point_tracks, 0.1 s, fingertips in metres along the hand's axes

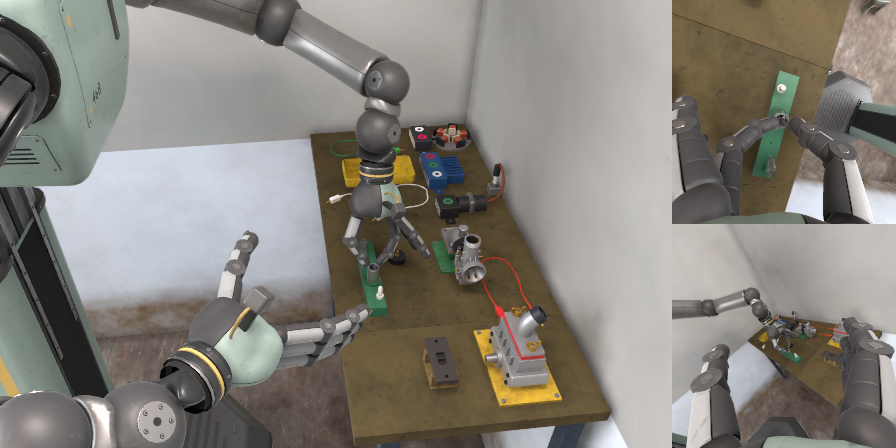R -41 67 695, 52 -44 73, 78 60 -19, 126, tips 0 -75 145, 23 74 147, 0 74 147, -23 74 147. L 67 61 1157, -2 94 34, -95 9 -31, 11, tips 0 15 145, 23 -96 135, 0 -14 146, -23 -96 135. Camera 1575, -1 -77 -64
0: (226.1, 348.4, 0.607)
1: (246.8, 243.7, 0.709)
2: (349.5, 326.6, 0.681)
3 thumb: (0.000, -0.075, 0.145)
4 index: (0.023, 0.074, 0.147)
5 middle: (0.000, 0.074, 0.147)
6 ring: (-0.023, 0.074, 0.147)
10: (374.5, 193.4, 1.116)
11: (363.9, 257.6, 1.152)
12: (380.0, 255.7, 1.162)
13 thumb: (0.000, 0.015, 0.145)
14 index: (0.023, -0.096, 0.135)
15 middle: (0.000, -0.014, 0.146)
16 ring: (-0.023, -0.096, 0.135)

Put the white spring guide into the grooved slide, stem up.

0: (225.6, 347.9, 0.607)
1: (246.4, 243.4, 0.710)
2: (349.1, 326.2, 0.681)
10: (370.1, 193.1, 1.117)
11: (362.8, 259.5, 1.145)
12: (382.0, 256.1, 1.157)
13 thumb: (0.000, 0.019, 0.145)
14 index: (0.023, -0.101, 0.131)
15 middle: (0.000, -0.016, 0.146)
16 ring: (-0.023, -0.101, 0.131)
